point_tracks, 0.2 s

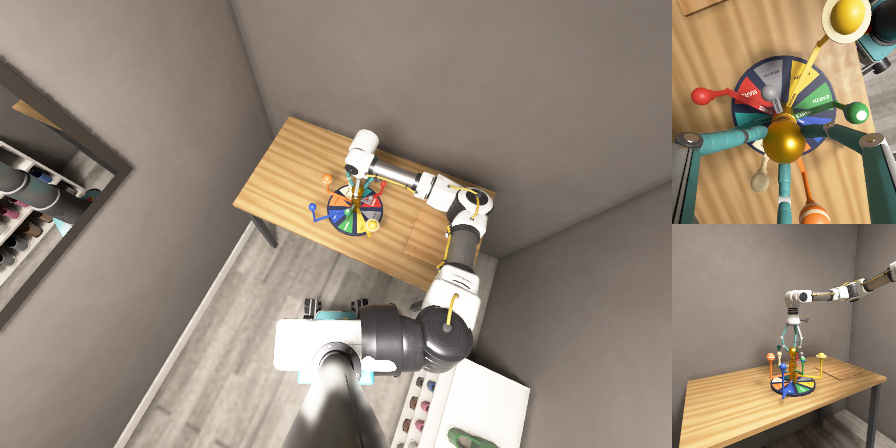R 91 -146 1178, 0 36 93, -96 26 -10, 44, tips 0 -28 199, 25 14 199, -24 15 199. Base. Camera 2027, 0 -36 -93
0: (359.3, 172.4, 1.066)
1: (364.4, 185.8, 1.181)
2: (349.7, 189.6, 1.175)
3: (0.000, -0.028, 0.199)
4: (0.025, 0.014, 0.199)
5: (-0.024, 0.015, 0.199)
base: (0.000, 0.000, 0.000)

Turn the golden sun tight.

0: (359.2, 172.4, 1.067)
1: (362.6, 189.6, 1.175)
2: (351.4, 185.9, 1.182)
3: (0.000, -0.007, 0.193)
4: (-0.001, -0.001, 0.190)
5: (0.000, 0.000, 0.190)
